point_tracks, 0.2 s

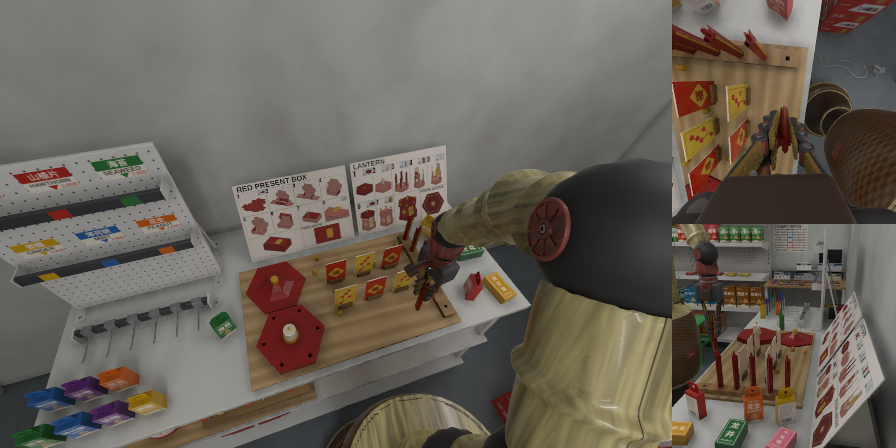R 252 194 827, 2 66 75, 42 68 -60, 15. Camera 945, 0 -66 -75
0: (433.7, 268.4, 0.736)
1: (419.9, 286.1, 0.837)
2: (427.4, 296.3, 0.816)

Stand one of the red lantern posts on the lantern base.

0: (413.2, 275.1, 0.723)
1: (401.5, 293.9, 0.820)
2: (407.7, 301.9, 0.804)
